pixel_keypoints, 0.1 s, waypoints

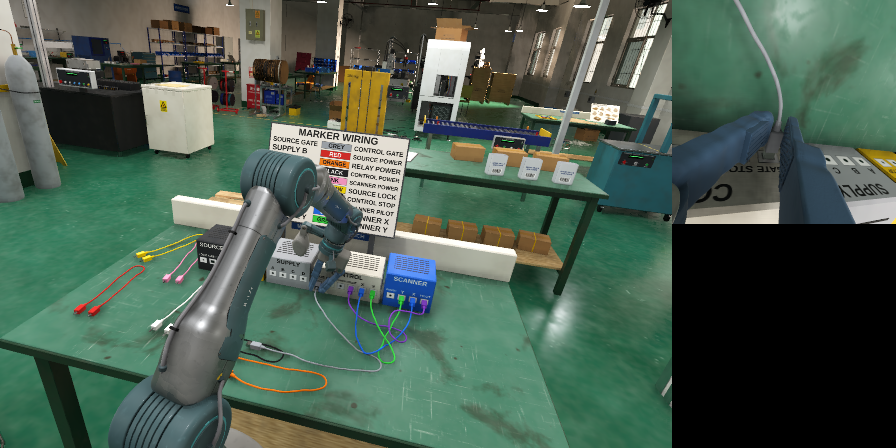R -64 185 1114, -35 83 44, -91 -41 4, 14. Base. Camera 1481, 8 -91 -41

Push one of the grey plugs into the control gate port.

R492542508482590509476586508 B500500500
